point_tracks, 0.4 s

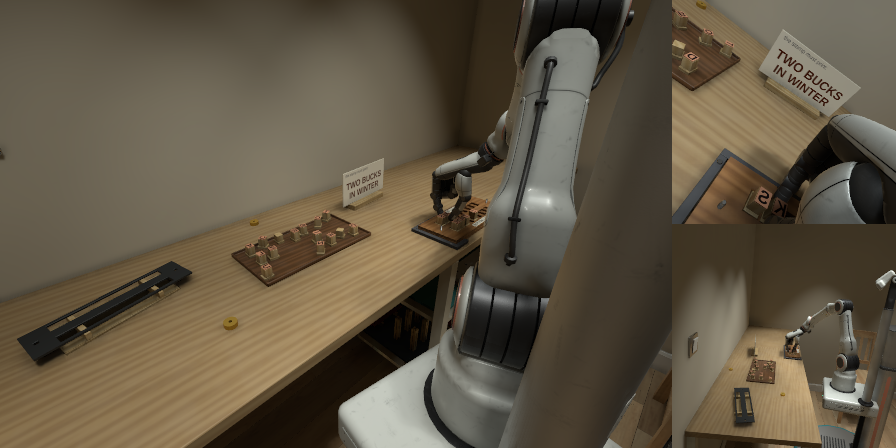R 318 -32 970, 0 88 47, -66 -36 66, 5, tips 21 48 176, 22 84 178, 9 64 90, -14 61 80, -31 59 73. Base. Camera 1264, -2 -89 -46
0: (452.2, 172.3, 0.913)
1: (449.3, 213.4, 0.961)
2: (441.7, 210.5, 0.978)
3: (0.021, 0.048, 0.176)
4: (0.022, 0.084, 0.178)
5: (0.009, 0.064, 0.090)
6: (-0.014, 0.061, 0.080)
7: (-0.031, 0.059, 0.073)
base: (0.000, 0.000, 0.000)

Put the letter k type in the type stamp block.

0: (452.0, 172.1, 0.913)
1: (449.9, 213.5, 0.960)
2: (440.6, 210.0, 0.980)
3: (0.021, 0.043, 0.177)
4: (0.022, 0.087, 0.178)
6: (-0.014, 0.061, 0.081)
7: (-0.032, 0.058, 0.074)
